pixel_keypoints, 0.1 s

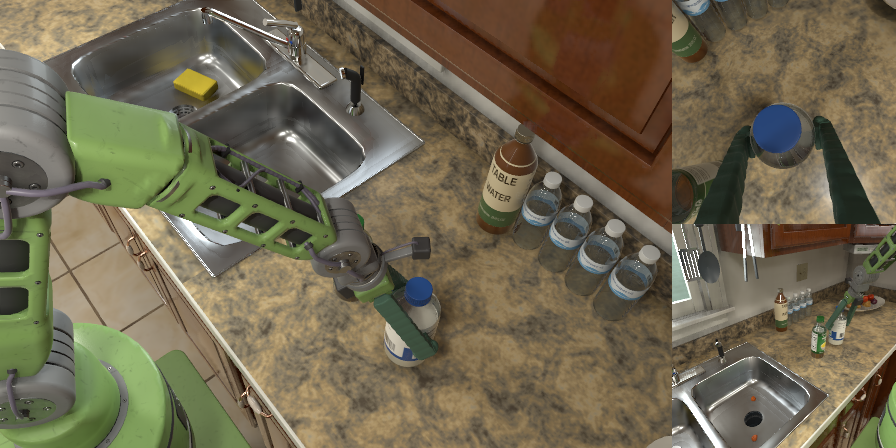R 127 156 1022, 40 44 80, 27 78 -56, 90. Camera 1050, 0 -58 -82

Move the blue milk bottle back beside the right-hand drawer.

R566573509578573506600650511
